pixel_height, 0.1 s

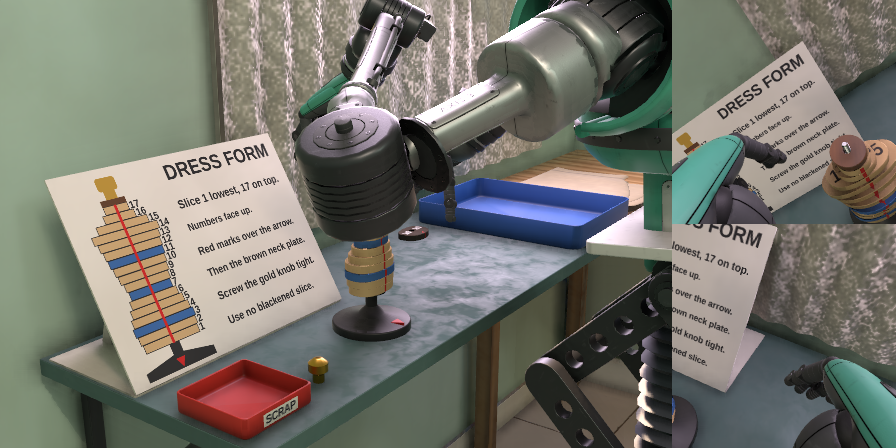R 128 355 1335, -24 92 -31, -79 0 61, 96, tips 15 -12 123, 21 106 124, 4 106 125, -12 106 122, -28 103 103. L 4 231 1119, 7 100 5, 80 -2 -60, 96, tips 16 12 123, 23 -102 125, 6 -106 125, -10 -40 66, -21 -39 60. Camera 496, -1 27 96, 100 2 0

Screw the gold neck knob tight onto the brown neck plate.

R417205150494500504489t500510502i500492501m500489500r500489500l500496502 L336172255499490500483t499484501i500509500m500513500r500500500l500500500
